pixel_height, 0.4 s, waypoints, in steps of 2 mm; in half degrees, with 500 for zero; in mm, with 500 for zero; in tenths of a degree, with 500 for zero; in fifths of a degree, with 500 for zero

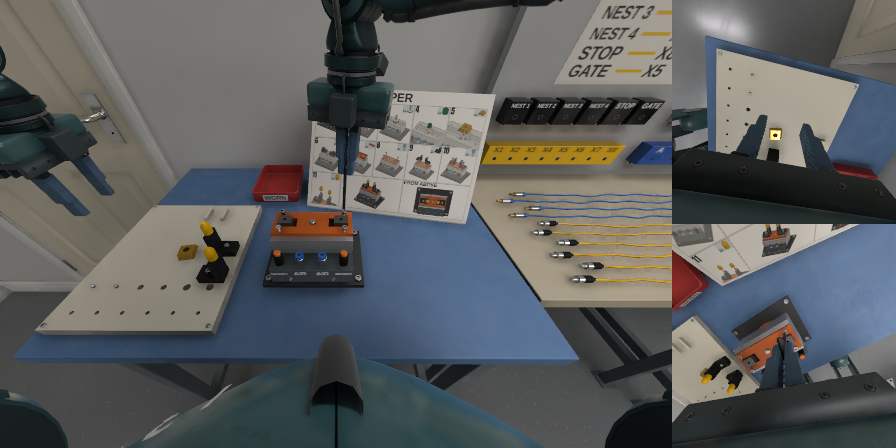R 18 186 343, -1 100 -2, 95 1 -31, 4. L -420 230 311, 0 100 1, 0 -1 100, 46. Base. Head 0 43. Camera 1246, 0 68 73, 100 0 0

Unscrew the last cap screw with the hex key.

R345170525500487500496 L090197508500500500500 B500500500
